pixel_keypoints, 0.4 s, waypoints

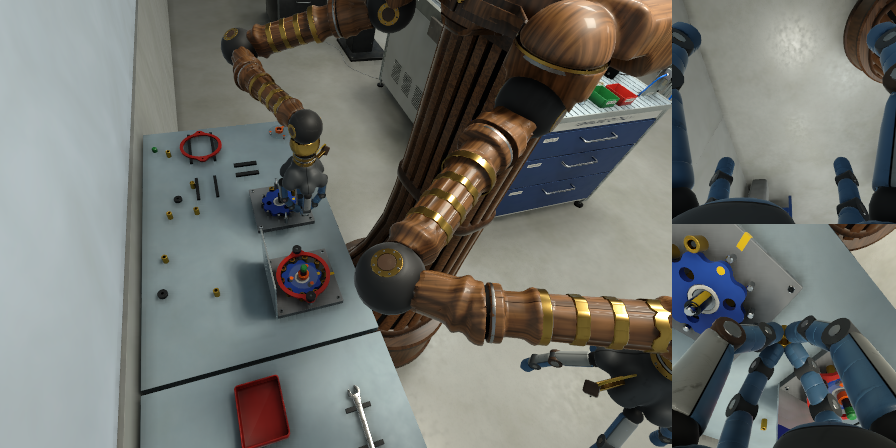R -99 -51 1099, -10 64 76, 24 76 -61, 9, tips 0 -15 178, 15 0 178, 0 14 179, -14 0 178. L 447 308 650, -9 64 76, -85 -45 28, 195, tips 0 110 179, 110 0 179, 0 -110 179, -110 0 179. Base. Camera 1763, 9 -64 -77

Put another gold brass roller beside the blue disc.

R454427530453466525455473530t500512493i483500489m500481488r518500489 L801728500692709500819817499 B500500500
